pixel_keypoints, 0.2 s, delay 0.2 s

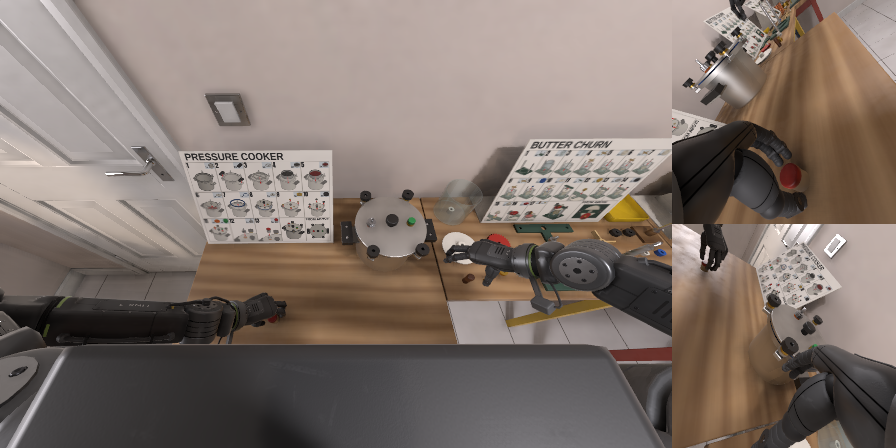R 309 109 529, 0 53 85, -75 -56 35, 81, tips 12 -8 104, 20 86 105, 5 86 106, -9 33 56, -18 32 50. L -175 254 607, 0 54 84, -86 43 -27, 39, tips 13 -14 105, 20 -65 106, 5 -65 105, -8 -34 55, -18 -33 50. Base. Head 0 58. Camera 679, 0 -53 -85

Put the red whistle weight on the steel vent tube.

R660534500t500500500m500500500r500500500l500500500 L424625518425650514447629517t500500500i500501500m500501500r500500500l500500499 B500500500
